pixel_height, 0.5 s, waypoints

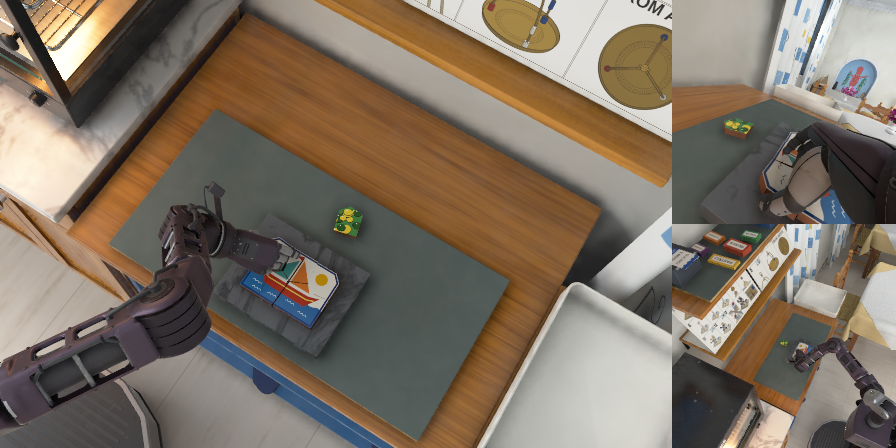R -66 1348 487, 37 89 28, 86 -21 -46, 38, tips 13 5 104, 12 74 105, 6 37 62, -9 34 55, -18 32 50. Base. Camera 1402, 2 93 37, 100 -3 0

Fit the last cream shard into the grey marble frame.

R280249054500500500499t499501500i501500500m500500500r500500500l501500499 B500500500
